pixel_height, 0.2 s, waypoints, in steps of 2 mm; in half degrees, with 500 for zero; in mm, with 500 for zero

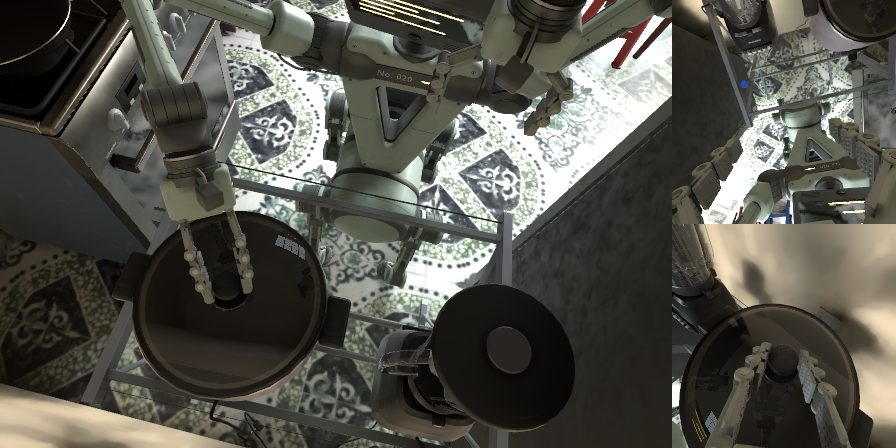R -116 579 187, 21 70 -68, -96 0 -30, 40. L 220 424 369, 0 100 0, -97 0 22, 116. Camera 1600, 6 90 44, 100 -7 0

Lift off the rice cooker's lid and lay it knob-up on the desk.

R224280514500500500490
